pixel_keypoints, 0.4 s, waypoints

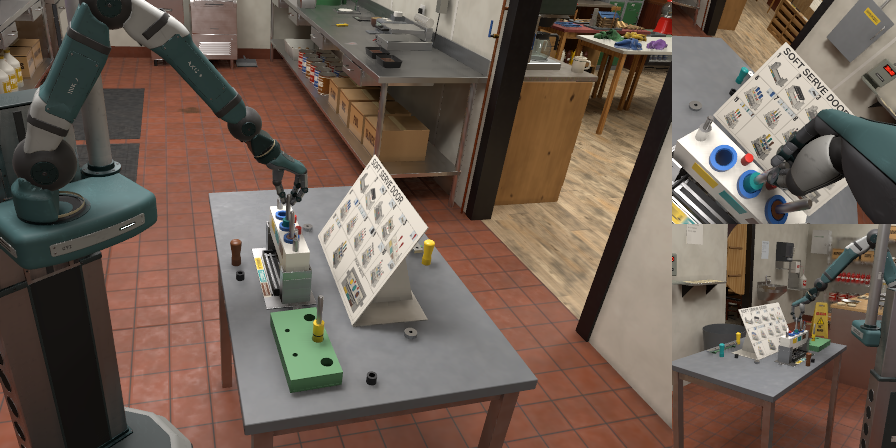R -118 -64 1402, -8 86 50, 93 -11 34, 3, tips 15 36 125, 20 55 126, 4 54 125. Base. Camera 1714, 7 -87 -49

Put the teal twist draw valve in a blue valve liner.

R454400504449466504454466503t503513496i499490496m500498499 B500500500
